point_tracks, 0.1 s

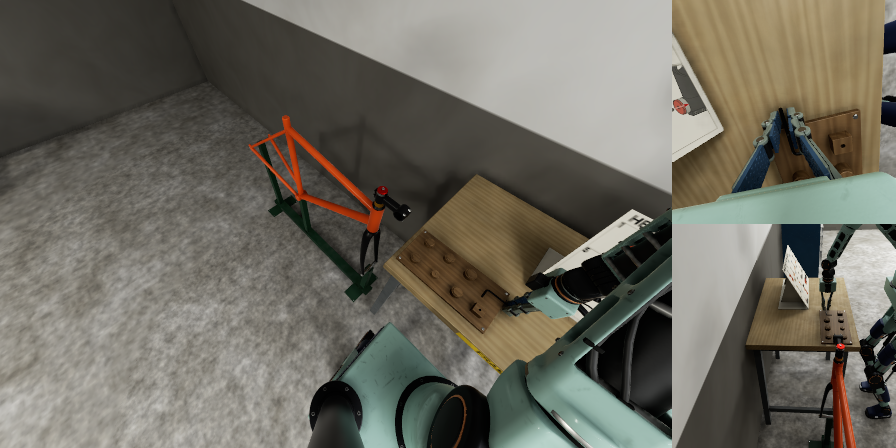R 509 240 645, 0 53 85, -74 57 -36, 14. Base. Camera 684, 0 -53 -85
0: (544.8, 295.9, 0.543)
1: (514.4, 302.4, 0.651)
2: (509.1, 310.7, 0.639)
base: (0.000, 0.000, 0.000)

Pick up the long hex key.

0: (544.1, 296.1, 0.545)
1: (513.4, 303.4, 0.651)
2: (509.2, 310.0, 0.642)
